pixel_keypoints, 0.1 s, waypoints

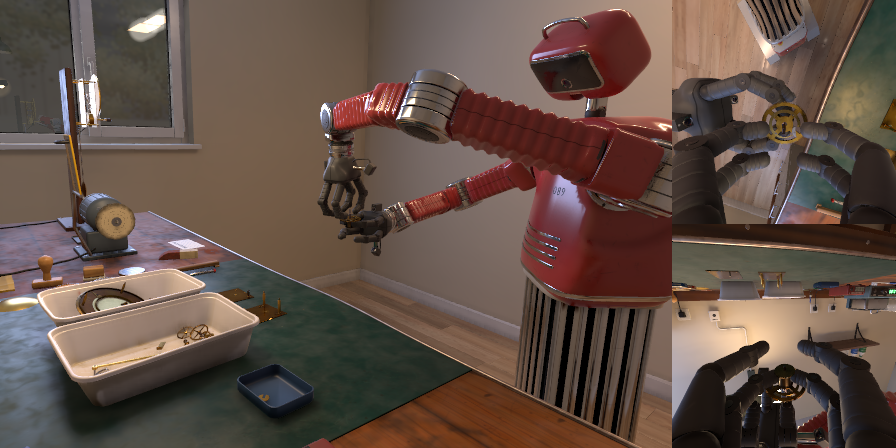R 36 16 1113, -60 14 -79, 80 14 -58, 31, tips 18 -23 147, 18 23 146, -18 14 144, -18 -12 143. L 20 -19 1112, 5 95 30, -60 27 -76, 29, tips 19 23 130, 18 -22 130, -18 -22 130, -18 22 130. Camera 375, 2 -98 -20

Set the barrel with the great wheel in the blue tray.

R539498499506506497521509501t500500500i500500500m500488494r500512495 L505415500502490504512484496t500495500i500508500m500508500r500492500
